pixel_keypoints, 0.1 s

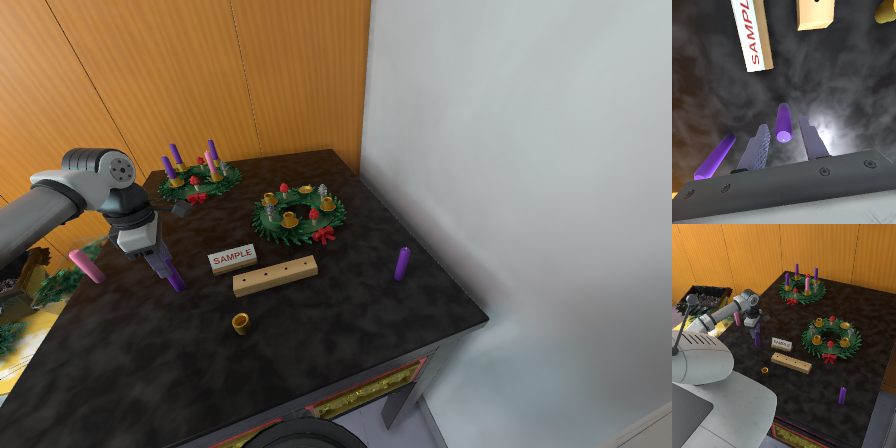R -377 88 506, -1 79 62, 49 54 -68, 41. Base. Head -18 38. Camera 470, 0 -79 -62

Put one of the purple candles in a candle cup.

R303498510331548508330575509 B500500500
